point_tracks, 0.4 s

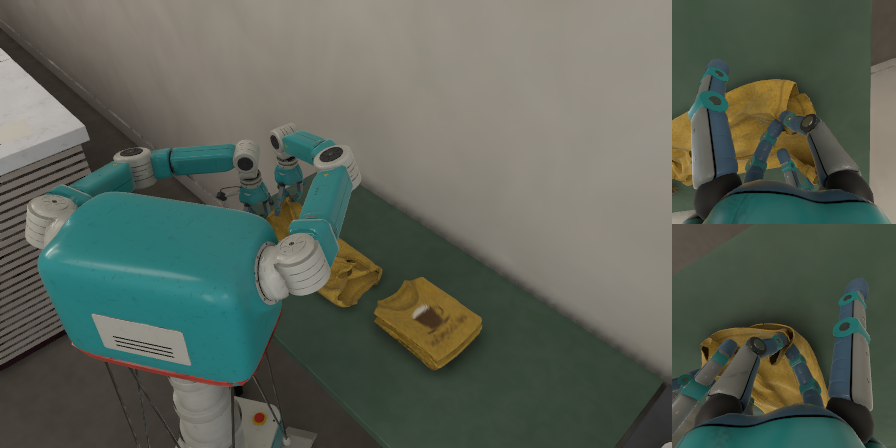R -137 -79 1689, 1 74 67, 90 28 -33, 0, tips 0 -5 124, 81 0 120, 0 7 122, -81 0 120. L -226 -18 1622, 5 75 66, -90 -25 36, 0, tips 0 3 123, 75 0 122, 0 -9 121, -75 0 121. Base. Camera 1929, -1 -74 -67
0: (286.9, 164.4, 1.608)
1: (286.7, 195.9, 1.692)
2: (292.5, 197.7, 1.685)
3: (0.000, -0.005, 0.124)
4: (0.081, 0.000, 0.120)
5: (0.000, 0.007, 0.122)
6: (-0.081, 0.000, 0.120)
10: (250.8, 183.7, 1.544)
11: (254.0, 216.0, 1.626)
12: (259.8, 217.7, 1.619)
13: (0.000, 0.003, 0.123)
14: (0.075, 0.000, 0.122)
15: (0.000, -0.009, 0.121)
16: (-0.075, 0.000, 0.121)
base: (0.000, 0.000, 0.000)

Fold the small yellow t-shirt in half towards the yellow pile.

0: (289.3, 159.7, 1.585)
1: (289.0, 191.9, 1.668)
2: (294.9, 193.7, 1.662)
3: (0.000, 0.021, 0.103)
4: (0.085, 0.000, 0.117)
5: (0.000, -0.026, 0.093)
6: (-0.086, 0.000, 0.117)
10: (251.8, 178.9, 1.522)
11: (255.7, 212.2, 1.603)
12: (261.7, 213.8, 1.596)
13: (0.000, -0.022, 0.103)
14: (0.076, 0.000, 0.122)
15: (0.000, 0.023, 0.096)
16: (-0.075, 0.000, 0.122)
